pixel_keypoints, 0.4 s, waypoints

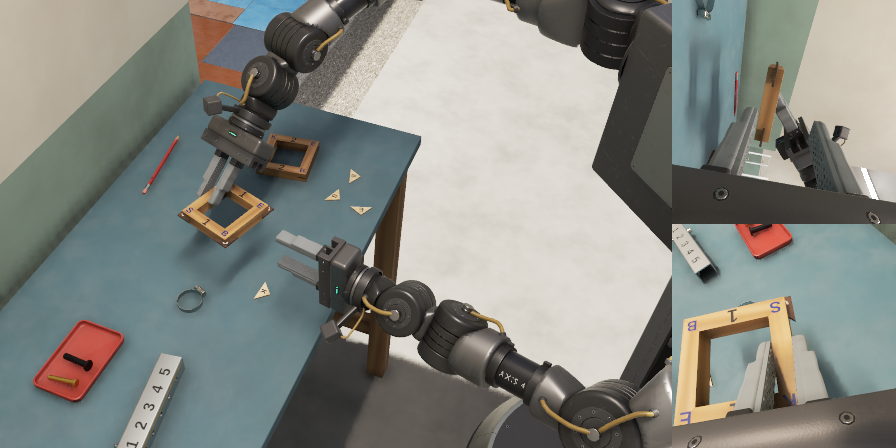R -208 -49 1278, -48 87 8, -77 -47 44, 16. L -76 42 1184, -85 -38 36, 0 -69 -72, 46. Camera 1014, 1 -69 -73

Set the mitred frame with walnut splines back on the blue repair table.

R394336577356417589351407585 L516586500449517500451560500
